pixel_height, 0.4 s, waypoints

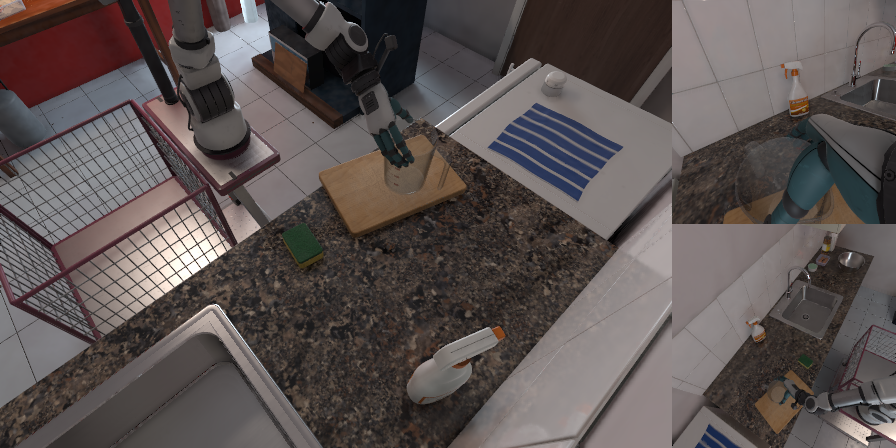R 141 608 622, 67 74 -9, -13 0 -99, 96, tips 14 -16 121, 21 112 120, 4 111 123, -12 107 122. Camera 801, -3 83 55, 100 4 0

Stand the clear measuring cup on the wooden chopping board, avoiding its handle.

R396135172500500500500t498515503i499482505m500484502r501494501
